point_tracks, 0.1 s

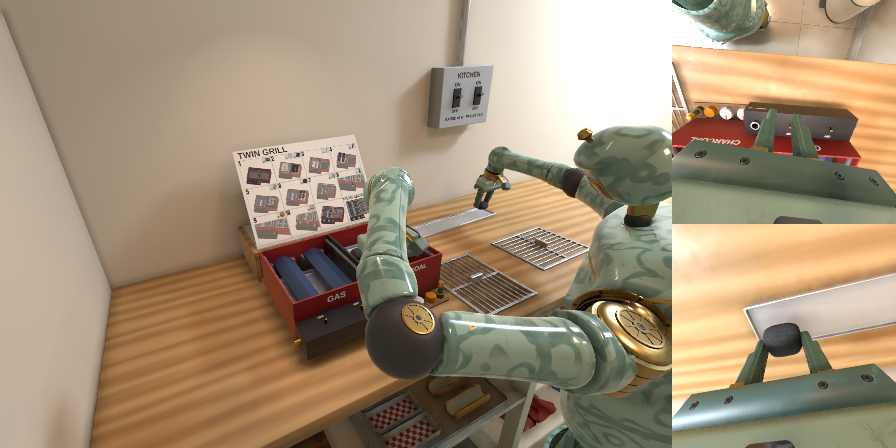R 603 -87 1420, -8 79 61, -88 24 -42, 46. L 106 128 713, 5 90 43, -95 18 -27, 21. Base. Camera 606, -4 -90 -43
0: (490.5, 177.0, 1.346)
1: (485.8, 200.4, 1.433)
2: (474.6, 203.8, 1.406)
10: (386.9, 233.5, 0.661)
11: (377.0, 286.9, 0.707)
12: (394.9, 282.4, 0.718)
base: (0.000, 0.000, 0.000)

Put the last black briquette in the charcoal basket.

0: (492.2, 166.9, 1.328)
1: (486.4, 191.5, 1.413)
2: (476.9, 194.3, 1.390)
10: (386.9, 233.6, 0.661)
11: (377.0, 287.0, 0.707)
12: (394.9, 282.4, 0.718)
